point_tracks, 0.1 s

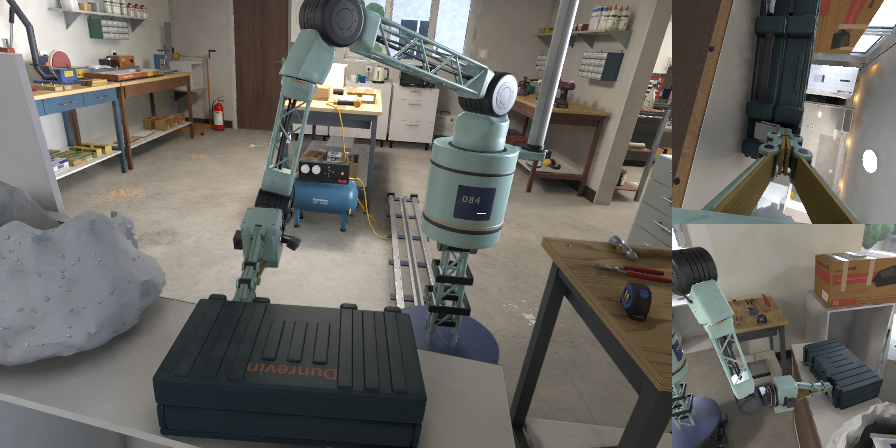R -179 144 826, -5 56 -83, 5 -83 -56, 0. Camera 1396, 6 -92 -39
0: (254.8, 258.7, 0.925)
1: (242.6, 301.6, 0.831)
2: (241.9, 294.1, 0.820)

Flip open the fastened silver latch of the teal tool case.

0: (255.9, 258.7, 0.938)
1: (244.4, 303.0, 0.849)
2: (243.6, 295.8, 0.836)
